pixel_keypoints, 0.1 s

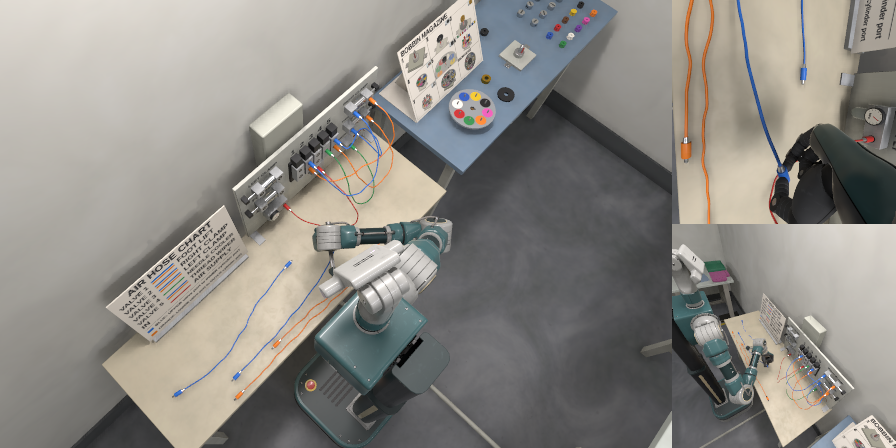R 5 61 1712, 56 -5 83, -82 15 56, 2, tips 18 34 106, 18 57 108, 6 45 63, -10 42 56, -22 42 51. Base. Camera 1702, 4 -39 -92

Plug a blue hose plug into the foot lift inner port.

R474516476494511484491514480t501514492i503487492m500499500r500500500l500500500 B500500500
